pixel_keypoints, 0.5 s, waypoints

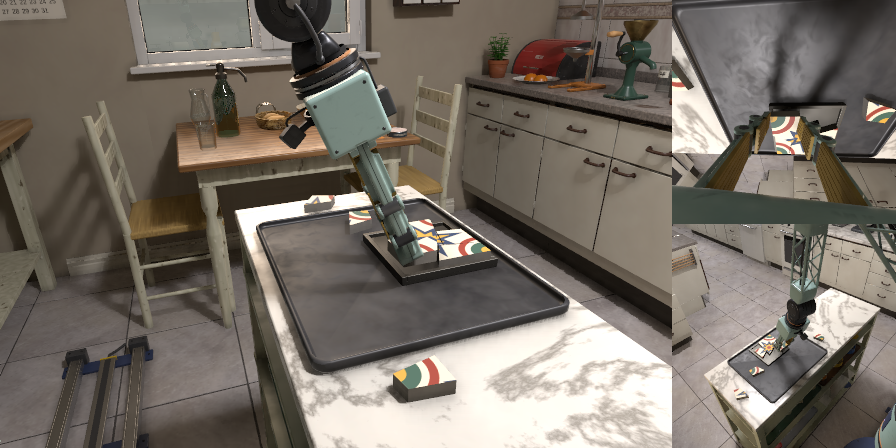R 92 17 686, 42 81 42, -14 -39 91, 55. Camera 365, -4 -91 -40

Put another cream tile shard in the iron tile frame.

R530421510570540514558511505
